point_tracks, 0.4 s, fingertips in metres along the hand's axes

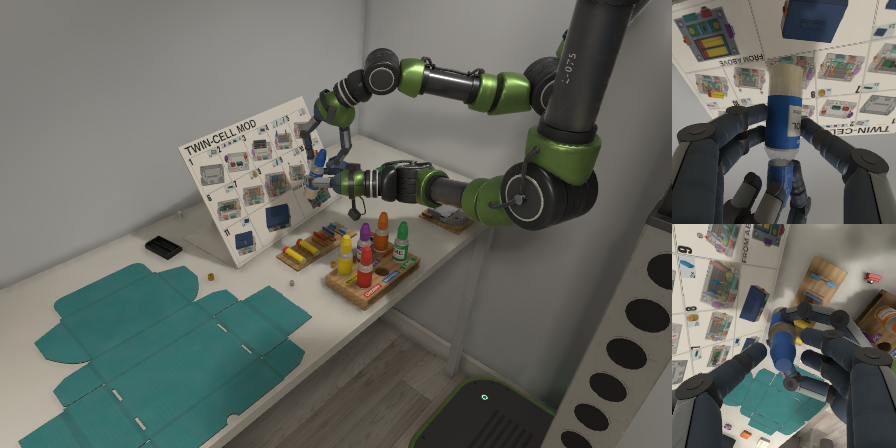R -33 -153 1096, -26 81 53, 94 34 -5, 31, tips 0 -25 146, 12 23 147, -12 23 146. L -44 -108 1121, -70 -16 70, -71 19 -67, 25, tips 0 21 145, 12 -21 146, -12 -21 147. Base. Camera 1545, 3 -82 -57
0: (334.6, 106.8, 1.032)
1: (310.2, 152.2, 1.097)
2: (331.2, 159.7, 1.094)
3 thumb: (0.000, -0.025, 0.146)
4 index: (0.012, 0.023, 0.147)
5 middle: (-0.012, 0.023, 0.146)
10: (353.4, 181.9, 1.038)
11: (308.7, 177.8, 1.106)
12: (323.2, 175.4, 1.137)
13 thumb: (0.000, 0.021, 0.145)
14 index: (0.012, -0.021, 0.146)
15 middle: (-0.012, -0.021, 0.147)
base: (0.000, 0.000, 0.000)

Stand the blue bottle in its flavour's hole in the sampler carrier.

0: (335.3, 106.7, 1.033)
1: (310.8, 152.1, 1.097)
2: (331.9, 159.6, 1.095)
10: (354.1, 181.5, 1.038)
11: (311.9, 176.9, 1.111)
12: (321.4, 175.4, 1.131)
13 thumb: (0.000, 0.006, 0.141)
14 index: (0.012, -0.010, 0.142)
15 middle: (-0.012, -0.006, 0.142)
